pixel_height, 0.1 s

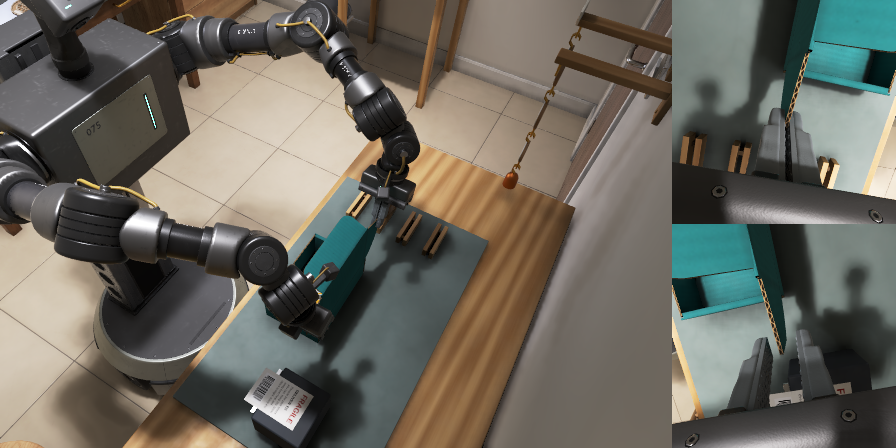R -24 907 443, 13 96 23, 87 0 -49, 22. L 126 914 706, -13 97 -22, -86 0 51, 2. Base. Camera 1090, 3 80 60, 100 -3 0

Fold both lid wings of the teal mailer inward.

R307324177500500500500 L376220176500500500499 B500500500
